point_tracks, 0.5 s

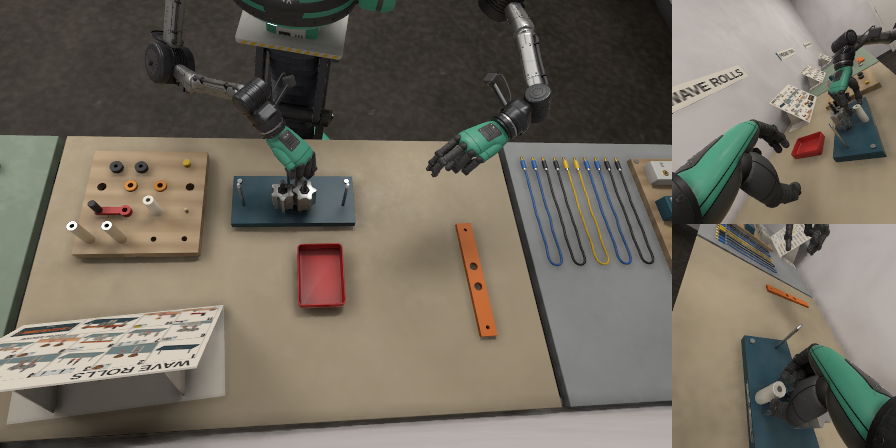R -89 -132 959, -6 43 90, 83 53 -20, 19, tips 15 23 124, 15 71 125, 6 44 71, -10 39 63, -21 39 57. L 232 -123 853, -50 58 65, 69 -20 70, 53, tips 15 -13 124, 24 -81 126, 7 -80 126, -10 -40 66, -22 -39 60. Base. Camera 924, 9 -40 -91
0: (297.3, 138.3, 0.851)
1: (292.4, 165.1, 0.963)
2: (305.3, 173.1, 0.955)
3: (0.015, 0.023, 0.124)
4: (0.015, 0.071, 0.125)
5: (0.006, 0.044, 0.071)
6: (-0.010, 0.039, 0.063)
7: (-0.021, 0.039, 0.057)
10: (482.2, 125.9, 0.775)
11: (449.5, 164.9, 0.879)
12: (432.9, 168.1, 0.828)
13: (0.015, -0.013, 0.124)
14: (0.024, -0.081, 0.126)
15: (0.007, -0.080, 0.126)
16: (-0.010, -0.040, 0.066)
17: (-0.022, -0.039, 0.060)
base: (0.000, 0.000, 0.000)

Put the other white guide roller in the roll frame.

0: (269.7, 125.4, 0.786)
1: (267.4, 155.3, 0.898)
2: (282.0, 165.1, 0.889)
3: (0.015, 0.020, 0.124)
4: (0.015, 0.073, 0.125)
5: (0.006, 0.044, 0.074)
6: (-0.010, 0.040, 0.066)
7: (-0.021, 0.039, 0.059)
10: (482.3, 126.0, 0.776)
11: (449.6, 165.0, 0.879)
12: (432.9, 168.2, 0.828)
